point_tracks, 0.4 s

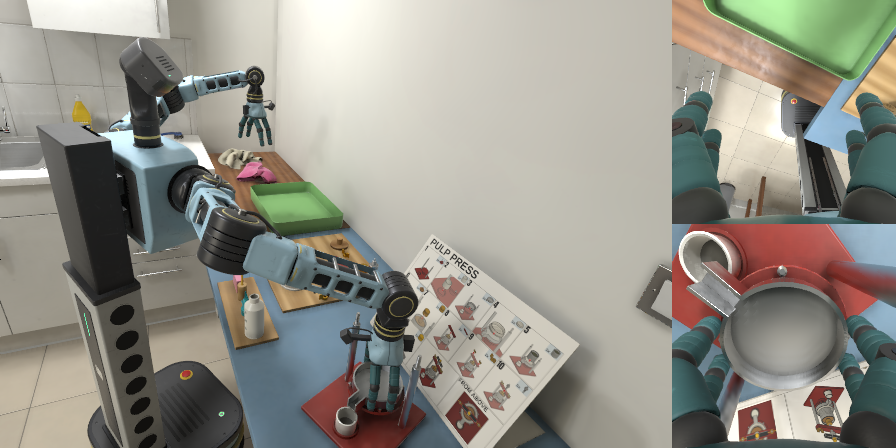R 88 325 784, -10 89 45, 1 -45 89, 99, tips 19 -58 131, 19 57 131, -19 57 131, -19 -57 131. L -308 -326 1430, -10 89 44, 75 36 -56, 112, tips 19 66 131, 19 -66 131, -19 -66 131, -19 66 131. Base. Camera 1508, 10 -89 -45
0: (386.3, 335.6, 0.731)
1: (380.1, 404.3, 0.731)
2: (374.8, 357.3, 0.837)
3: (0.019, -0.058, 0.131)
4: (0.019, 0.057, 0.131)
5: (-0.019, 0.057, 0.131)
6: (-0.019, -0.057, 0.131)
10: (254.0, 104.6, 1.377)
11: (265.1, 141.3, 1.393)
12: (243.3, 133.2, 1.467)
13: (0.019, 0.066, 0.131)
14: (0.019, -0.066, 0.131)
15: (-0.019, -0.066, 0.131)
16: (-0.019, 0.066, 0.131)
base: (0.000, 0.000, 0.000)

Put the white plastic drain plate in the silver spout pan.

0: (386.2, 334.9, 0.730)
1: (380.2, 405.2, 0.728)
2: (374.5, 355.4, 0.840)
3: (0.019, -0.061, 0.131)
4: (0.019, 0.062, 0.131)
5: (-0.019, 0.061, 0.131)
6: (-0.019, -0.061, 0.131)
10: (253.9, 104.5, 1.377)
11: (265.0, 141.2, 1.393)
12: (243.3, 133.1, 1.467)
